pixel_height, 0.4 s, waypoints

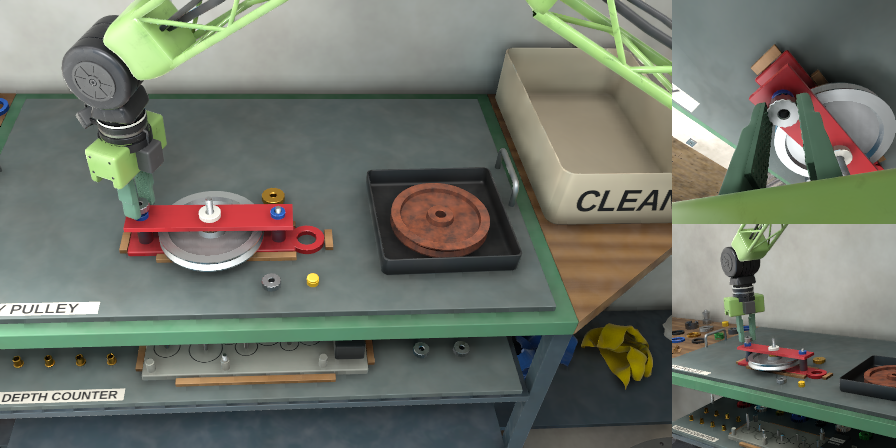R -255 691 752, 0 100 0, 39 0 92, 25. Camera 775, 3 68 73, 100 -4 0

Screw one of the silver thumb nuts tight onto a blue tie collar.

R140208084500577500475
